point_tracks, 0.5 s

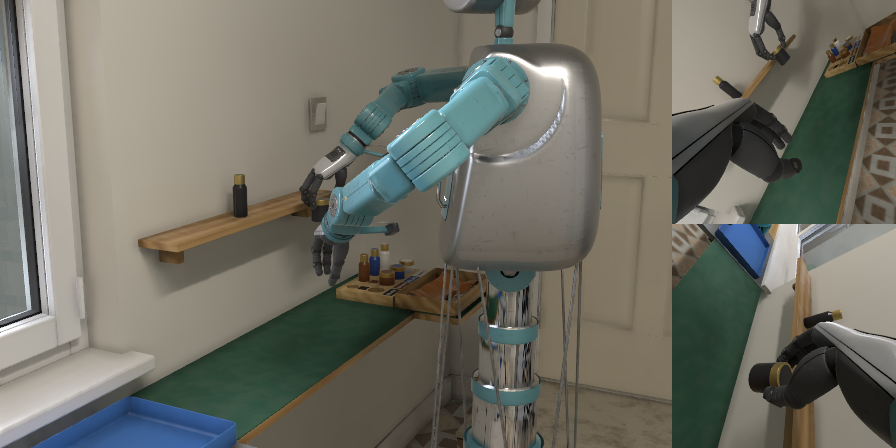R -33 -51 1908, -21 84 49, -81 13 -57, 37, tips 16 20 124, 21 71 125, 4 73 126. L -15 98 1604, -9 89 44, 36 44 -82, 26, tips 15 -27 124, 21 -67 125, 4 -68 125. Base. Camera 678, -1 -98 -21
0: (331.6, 155.4, 1.848)
1: (330.7, 199.6, 1.924)
2: (310.6, 202.3, 1.892)
3: (0.016, 0.020, 0.124)
4: (0.021, 0.071, 0.125)
5: (0.004, 0.073, 0.126)
10: (333.2, 217.9, 1.551)
11: (331.8, 278.6, 1.585)
12: (323.4, 267.2, 1.623)
13: (0.015, -0.027, 0.124)
14: (0.021, -0.067, 0.125)
15: (0.004, -0.068, 0.125)
base: (0.000, 0.000, 0.000)

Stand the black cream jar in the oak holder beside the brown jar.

0: (344.7, 182.3, 1.911)
1: (343.2, 224.4, 1.983)
2: (327.9, 226.3, 1.963)
3: (0.016, 0.033, 0.122)
4: (0.021, 0.065, 0.124)
5: (0.004, 0.067, 0.124)
10: (333.2, 217.9, 1.551)
11: (331.8, 278.7, 1.585)
12: (323.4, 267.1, 1.623)
13: (0.015, -0.026, 0.124)
15: (0.004, -0.067, 0.125)
